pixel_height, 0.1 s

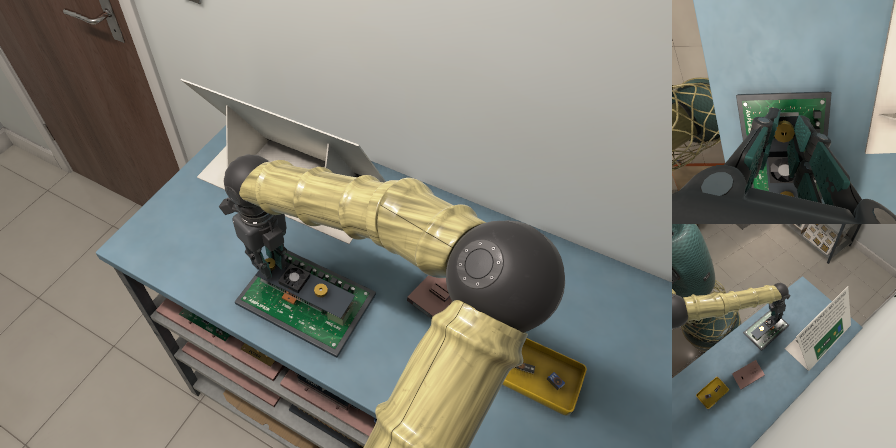R -158 910 613, 0 100 -1, 75 0 66, 22. Base. Camera 997, -2 79 61, 100 3 0

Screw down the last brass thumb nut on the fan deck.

R267260086500557499497 B500500500
